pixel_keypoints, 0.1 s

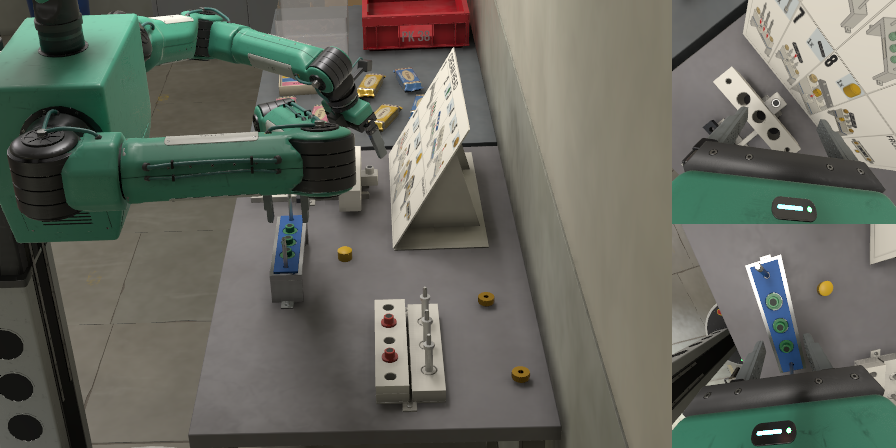R -91 -17 2136, 6 81 58, 99 0 -11, 56. L 59 -171 2382, 34 66 67, 64 35 -68, 102. Base. Camera 1195, -5 -86 -51

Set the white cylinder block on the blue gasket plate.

R448407472435481479475483476 L513317508547392513500374503 B500500500
